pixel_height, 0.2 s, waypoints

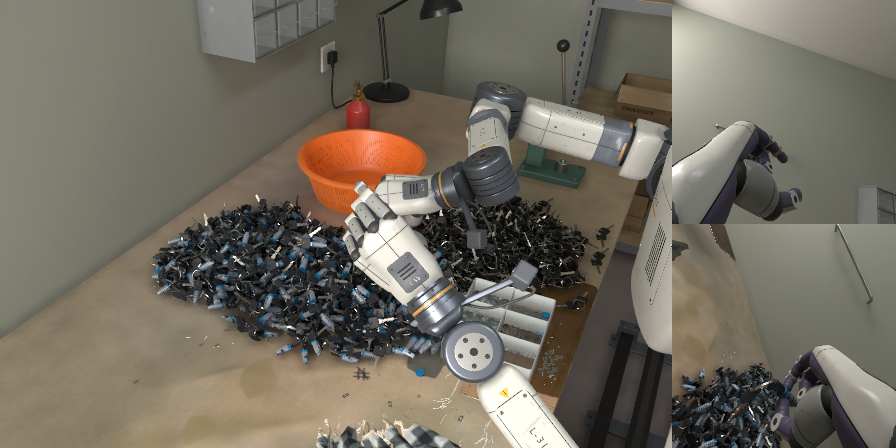R 74 621 953, -34 83 44, -94 -31 -14, 1, tips 18 35 107, 19 57 107, 7 45 63, -10 43 56, -22 42 51. L 51 433 735, -32 -10 94, 58 77 28, 22, tips 15 -21 124, 15 -72 125, 6 -44 74, -10 -40 66, -22 -39 59. Base. Camera 908, 0 54 84, 100 -1 0

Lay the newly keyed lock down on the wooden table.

R376263240505506487499t501508496i501493496m500500500r500500500l501499501 L372199476500500500499t500500500i500499500m500500500r500500500l500500500
